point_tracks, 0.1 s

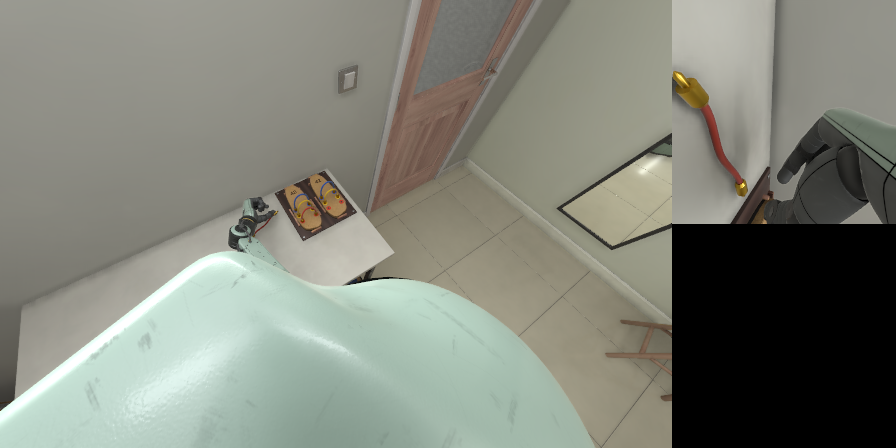R -301 -65 1001, 55 -23 81, -74 -59 33, 11, tips 20 35 149, 20 78 150, 8 52 89, -14 48 80. Base. Head 43 60. Camera 1721, 0 -50 -87
0: (244.1, 213.7, 0.904)
1: (269.8, 210.4, 0.996)
2: (265.3, 206.4, 1.006)
3: (0.020, 0.035, 0.149)
4: (0.020, 0.078, 0.150)
5: (0.008, 0.052, 0.089)
6: (-0.014, 0.048, 0.080)
base: (0.000, 0.000, 0.000)
head: (0.743, 1.049)

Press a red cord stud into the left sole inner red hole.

0: (243.7, 214.4, 0.906)
1: (269.3, 210.6, 0.997)
2: (264.9, 206.8, 1.007)
4: (0.020, 0.077, 0.150)
5: (0.008, 0.052, 0.090)
6: (-0.014, 0.048, 0.079)
